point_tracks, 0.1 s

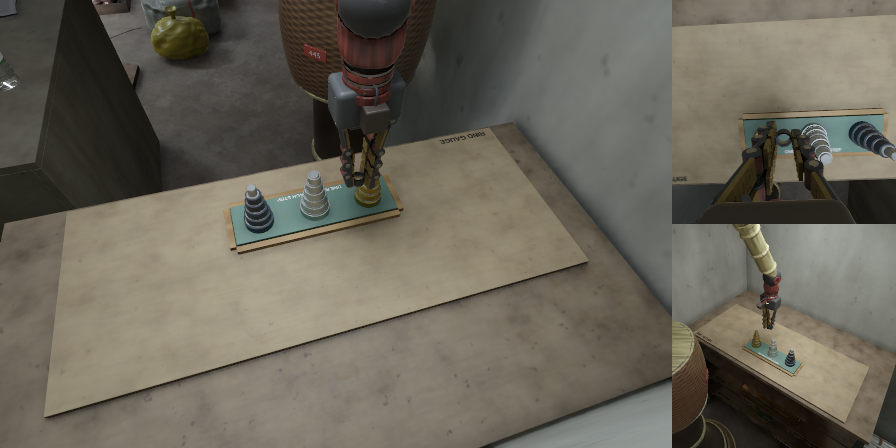R 37 -83 629, -1 57 82, -96 23 -17, 19. Camera 635, 3 -56 -83
0: (362.8, 114.3, 0.530)
1: (368.7, 170.3, 0.632)
2: (346.2, 175.2, 0.626)

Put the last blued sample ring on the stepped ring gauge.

0: (321.0, 109.6, 0.521)
1: (330.6, 167.7, 0.623)
2: (312.4, 171.5, 0.617)
